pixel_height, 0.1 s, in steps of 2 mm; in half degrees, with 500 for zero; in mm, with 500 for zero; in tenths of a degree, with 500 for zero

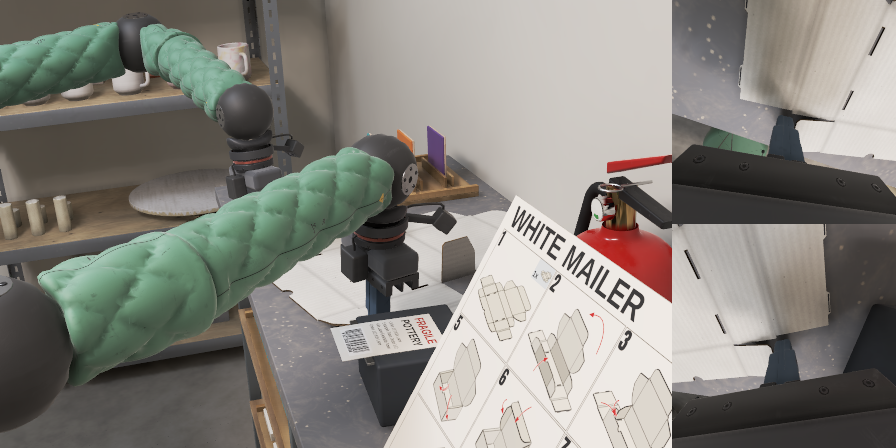R 17 514 991, -6 99 11, 47 12 -87, 0. L -150 514 1302, 6 99 -10, 48 -12 -87, 0. Base. Camera 1331, -3 36 93, 100 7 0

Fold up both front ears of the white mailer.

R376321408500500500500 L265239408500501501501 B500500500
